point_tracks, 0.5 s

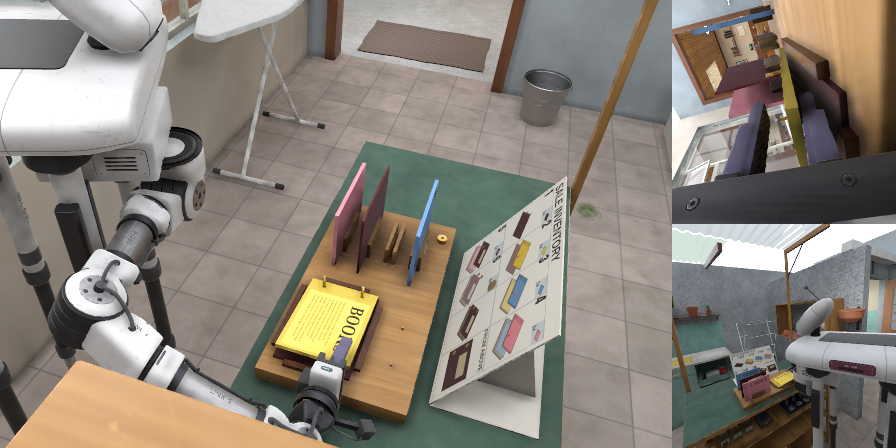R 14 226 1040, 33 -46 82, -11 85 52, 26. Camera 916, 6 -76 -65
0: (319.6, 398.7, 0.941)
1: (344.6, 341.0, 1.028)
2: (341.6, 360.0, 1.051)

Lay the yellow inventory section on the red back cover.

0: (309.5, 422.9, 0.906)
1: (336.3, 361.0, 0.993)
2: (333.5, 380.2, 1.017)
